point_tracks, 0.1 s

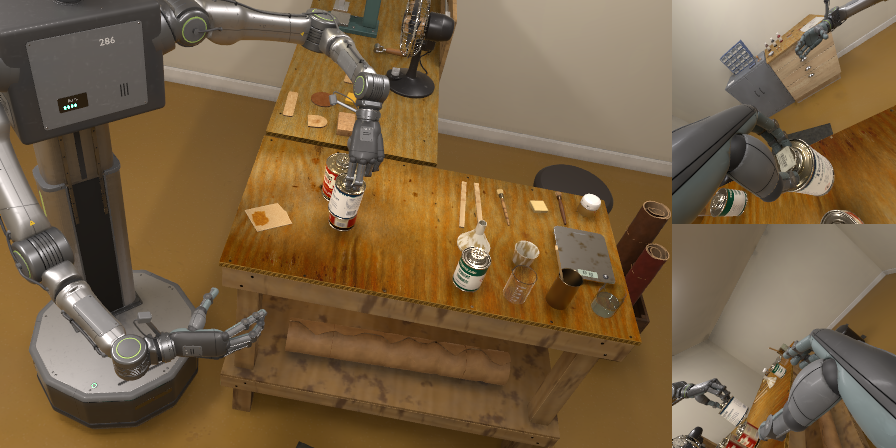R -224 181 1419, 46 -58 68, 88 38 -28, 107, tips 18 -5 148, 25 121 149, 5 117 149, -15 118 145, -33 118 125. L 44 -123 1716, -14 71 69, 0 -70 72, 36, tips 19 -28 148, 28 -83 149, 8 -83 149, -12 -51 67, -26 -49 61. Camera 2250, 14 -71 -70
0: (202.6, 341.9, 1.337)
1: (211.2, 292.5, 1.436)
2: (258.9, 316.0, 1.401)
3: (0.018, -0.005, 0.148)
4: (0.025, 0.121, 0.149)
5: (0.005, 0.117, 0.149)
6: (-0.015, 0.118, 0.145)
7: (-0.033, 0.118, 0.125)
10: (358.7, 142.1, 1.633)
11: (351.2, 170.8, 1.736)
12: (351.6, 184.3, 1.696)
13: (0.019, -0.028, 0.148)
14: (0.028, -0.083, 0.149)
15: (0.008, -0.083, 0.149)
16: (-0.012, -0.051, 0.067)
17: (-0.026, -0.049, 0.061)

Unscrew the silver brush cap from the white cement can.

0: (202.6, 341.9, 1.338)
1: (211.5, 292.6, 1.436)
2: (258.7, 315.9, 1.401)
4: (0.025, 0.119, 0.150)
6: (-0.015, 0.119, 0.145)
10: (373.1, 128.8, 1.680)
11: (365.4, 159.3, 1.778)
12: (365.4, 168.6, 1.749)
13: (0.025, -0.080, 0.125)
14: (0.024, -0.054, 0.139)
15: (0.006, -0.057, 0.137)
16: (-0.012, -0.050, 0.067)
17: (-0.025, -0.049, 0.061)
